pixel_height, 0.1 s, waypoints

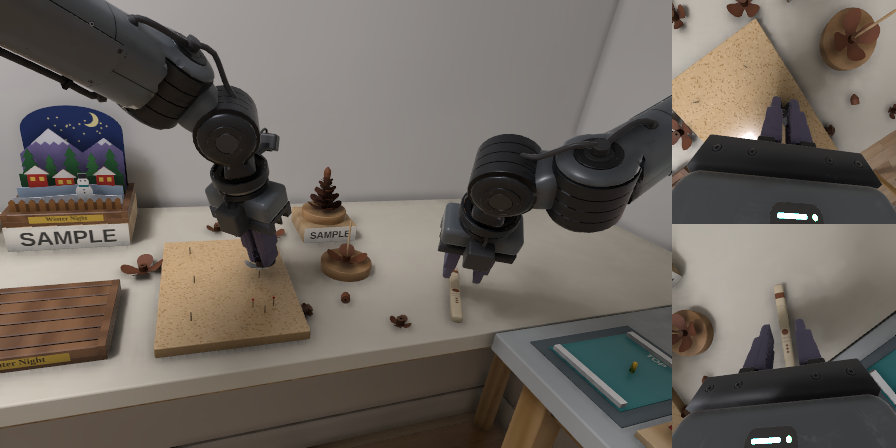R 217 300 549, 11 85 52, 98 0 -20, 32. L -76 301 549, 17 93 33, 90 0 -44, 12. Base. Camera 354, 4 41 91, 100 -10 0

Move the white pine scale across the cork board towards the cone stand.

R462268054 L262252052500500500498 B500500500
